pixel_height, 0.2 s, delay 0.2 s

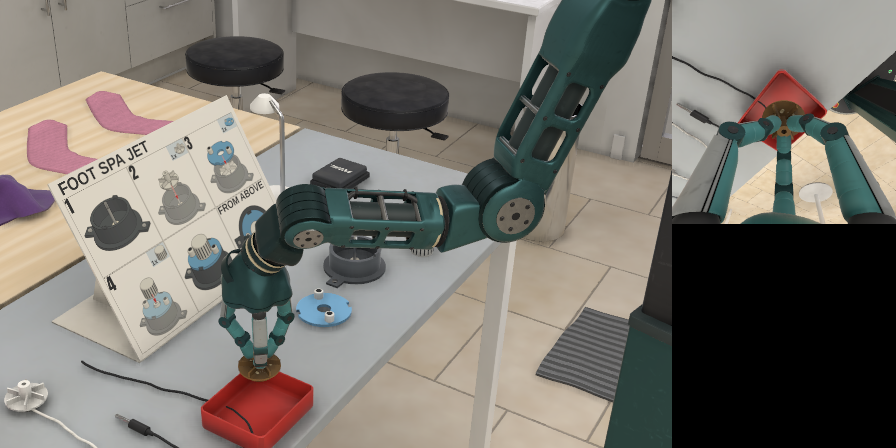R -93 799 1042, 1 100 1, 93 0 -37, 11, tips 0 -13 152, 11 6 152, -13 7 153. Base. Camera 899, 1 50 87, 100 -2 0

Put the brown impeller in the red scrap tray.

R252359099499495501489t500507497i491496496m511492494 B500500500
